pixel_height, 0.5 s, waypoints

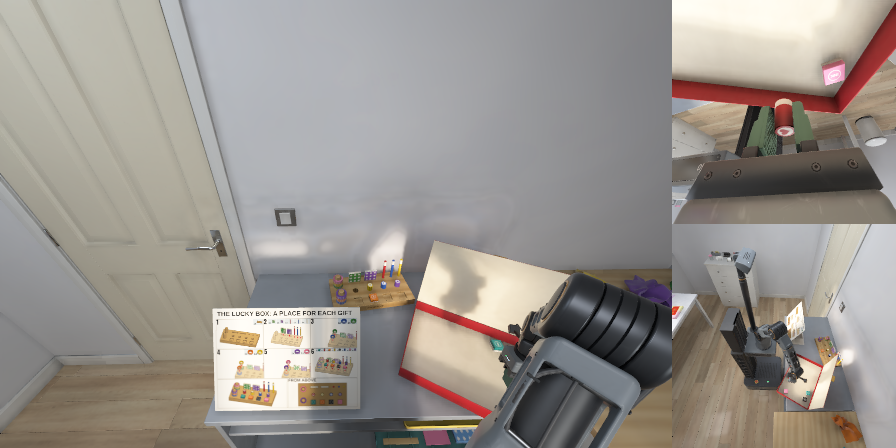R 483 682 282, -6 98 -17, 99 3 -15, 23. Base. Camera 808, 0 53 85, 100 0 0

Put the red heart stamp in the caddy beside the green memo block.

R476349135500437509495 B500500500
